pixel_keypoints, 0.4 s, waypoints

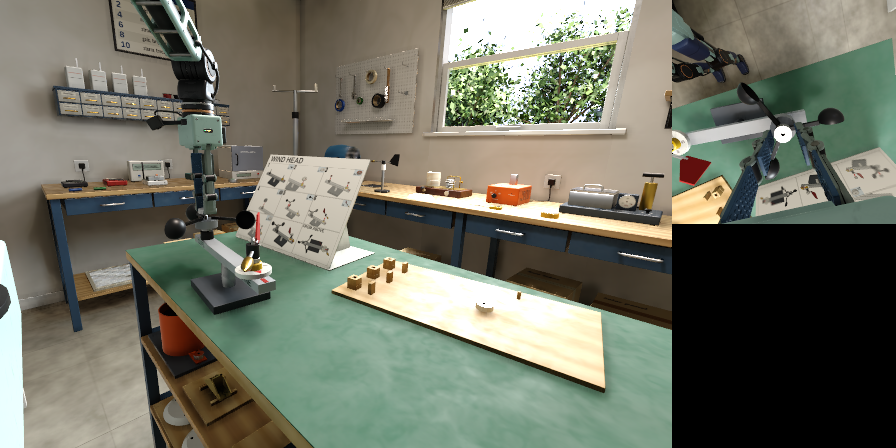R -290 -47 715, -1 97 23, -66 -18 73, 38. Base. Camera 294, 2 -97 -23

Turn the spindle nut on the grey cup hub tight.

R365384500384467533355466468
